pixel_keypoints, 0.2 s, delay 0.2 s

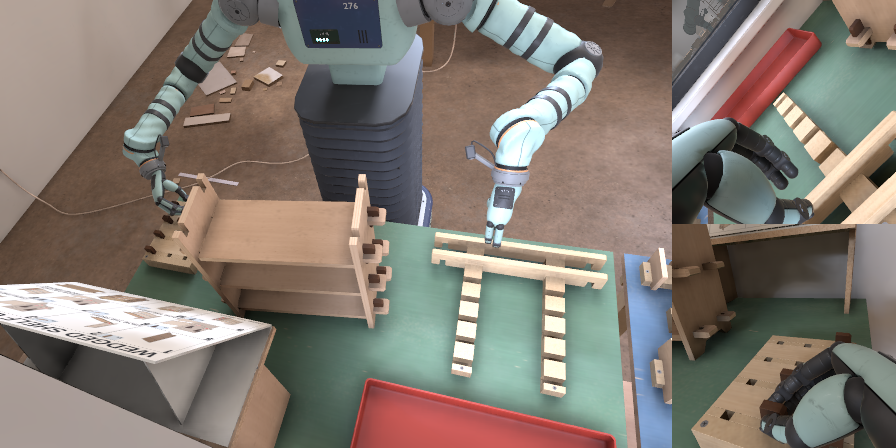R -380 -47 1142, 83 47 31, -27 81 -52, 4, tips 13 31 104, 17 48 104, 3 48 105. L 312 18 891, 16 57 81, 27 -81 52, 20, tips 13 -23 105, 18 -56 105, 4 -55 105. Base. Camera 1692, -15 -57 -81

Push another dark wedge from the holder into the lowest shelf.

R295430454344462453341470456t502518493i500490496m501493497 L662457500655502498653522502t500500499i500500500m500500500 B500500500
